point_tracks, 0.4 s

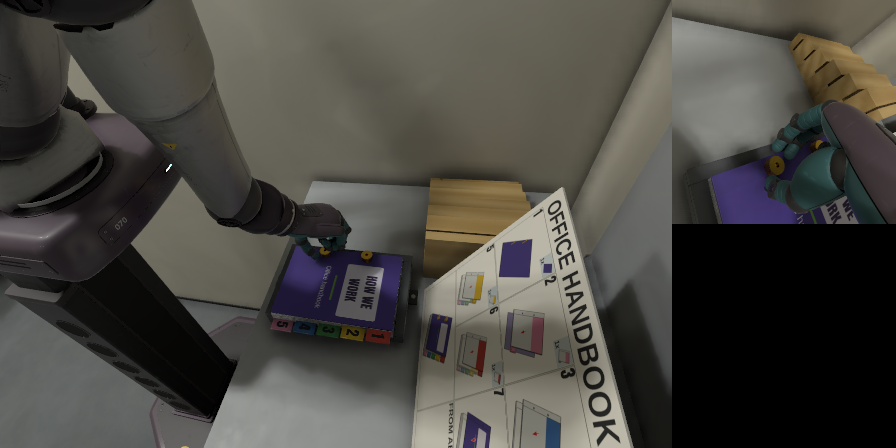R -22 45 679, 13 68 72, 85 -45 26, 26, tips 15 26 124, 24 67 126, 6 67 125, -10 40 66, -22 39 60. Base. Camera 586, -13 -68 -72
0: (311.6, 200.5, 0.592)
1: (312.5, 252.5, 0.673)
2: (333.6, 241.1, 0.685)
3: (0.015, 0.026, 0.124)
4: (0.024, 0.067, 0.126)
5: (0.006, 0.067, 0.125)
6: (-0.010, 0.040, 0.066)
7: (-0.022, 0.039, 0.060)
base: (0.000, 0.000, 0.000)

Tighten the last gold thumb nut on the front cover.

0: (311.9, 203.1, 0.596)
1: (315.7, 252.8, 0.679)
2: (331.0, 244.5, 0.687)
3: (0.015, 0.032, 0.124)
4: (0.024, 0.059, 0.126)
5: (0.006, 0.061, 0.125)
6: (-0.010, 0.040, 0.065)
